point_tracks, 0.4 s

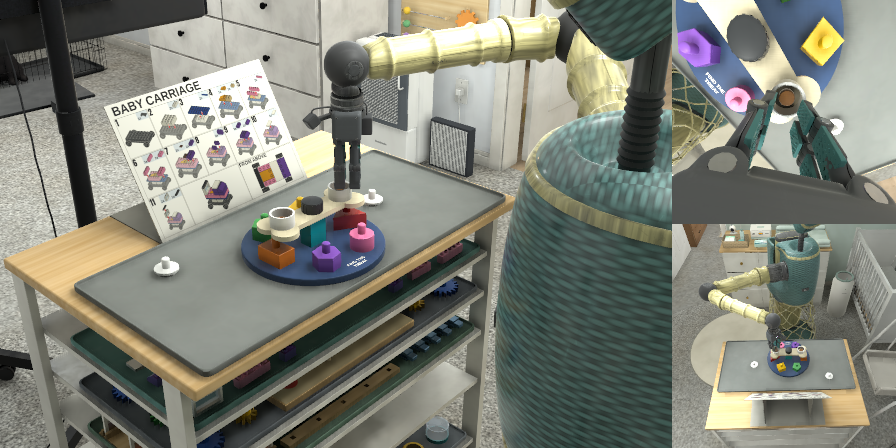R 23 -97 1732, 1 88 48, 4 -48 88, 30. Base. Camera 871, -2 -88 -47
0: (346.2, 118.5, 1.674)
1: (346.2, 180.1, 1.709)
2: (347.0, 169.4, 1.754)
base: (0.000, 0.000, 0.000)

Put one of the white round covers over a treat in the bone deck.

0: (352.6, 100.8, 1.685)
1: (352.3, 163.0, 1.717)
2: (352.8, 151.7, 1.767)
